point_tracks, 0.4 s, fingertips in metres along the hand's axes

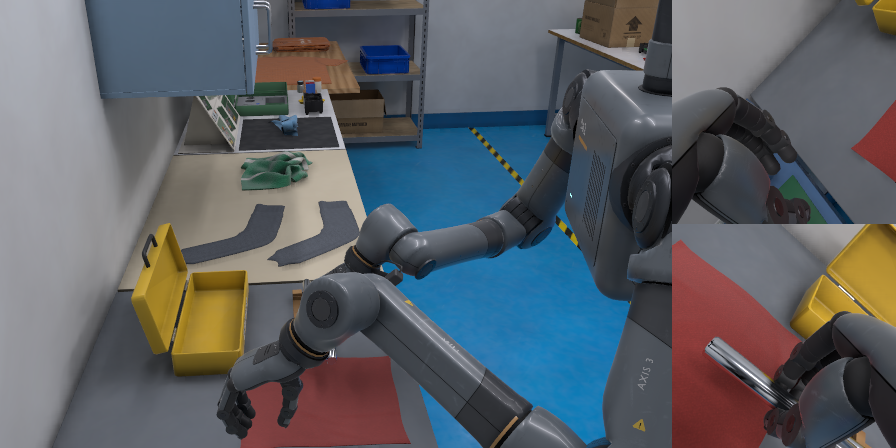R -12 198 1153, 2 90 43, -100 6 -8, 7, tips 17 34 123, 24 58 124, 6 58 124, -14 60 121. L -95 258 881, 2 90 43, 99 4 -12, 32, tips 17 -23 124, 26 -71 125, 6 -71 124, -15 -71 121. Base. Camera 1495, -1 -90 -43
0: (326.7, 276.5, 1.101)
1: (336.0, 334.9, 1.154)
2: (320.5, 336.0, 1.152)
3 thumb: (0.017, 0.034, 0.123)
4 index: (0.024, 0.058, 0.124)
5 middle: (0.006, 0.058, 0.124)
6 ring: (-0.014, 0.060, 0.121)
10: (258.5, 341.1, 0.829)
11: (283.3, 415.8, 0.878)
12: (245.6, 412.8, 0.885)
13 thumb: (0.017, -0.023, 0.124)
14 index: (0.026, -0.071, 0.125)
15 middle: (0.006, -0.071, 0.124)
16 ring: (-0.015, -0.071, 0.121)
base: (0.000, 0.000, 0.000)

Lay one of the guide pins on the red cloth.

0: (322.4, 306.5, 1.033)
1: (330.3, 367.6, 1.085)
2: (318.3, 368.5, 1.083)
3 thumb: (0.020, 0.054, 0.115)
4 index: (0.024, 0.046, 0.120)
5 middle: (0.006, 0.052, 0.121)
6 ring: (-0.014, 0.057, 0.120)
10: (258.7, 341.1, 0.829)
11: (283.4, 415.7, 0.878)
12: (245.9, 412.8, 0.884)
14 index: (0.025, -0.071, 0.125)
